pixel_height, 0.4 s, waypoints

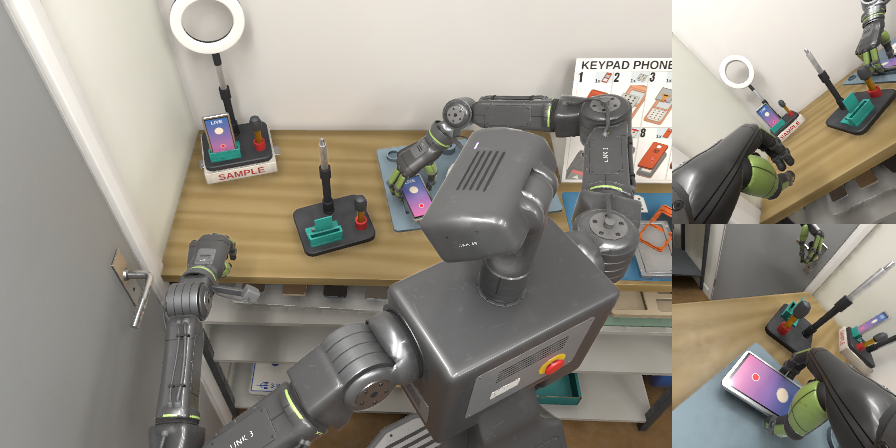R 128 1110 978, 0 100 -1, -96 -1 -29, 58, tips 15 9 125, 23 82 125, 6 82 125, -10 41 57, -22 41 51. L -271 1023 727, 2 90 43, -5 43 -90, 4, tips 15 -37 124, 24 -56 125, 6 -56 125, -10 -40 66, -22 -39 60. Base. Camera 1148, -4 78 62, 100 5 0

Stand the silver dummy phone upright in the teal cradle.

R413183060500500500485t502526496i499487498m500486497r500502499l500500500 L227260126500499500501t500500500i500500500m500500500r500500500l500500500 B500500500
